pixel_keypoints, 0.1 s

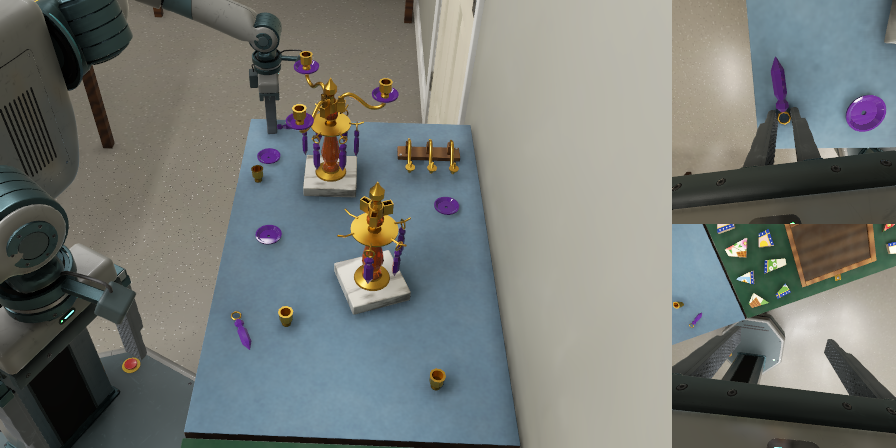R -259 179 725, -1 71 71, -50 61 -61, 128. L -162 -250 1739, -1 71 71, 9 71 -70, 21. Base. Camera 1821, 0 -71 -71

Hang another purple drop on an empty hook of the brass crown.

R223650500 L432274486435342488434330485 B500500500
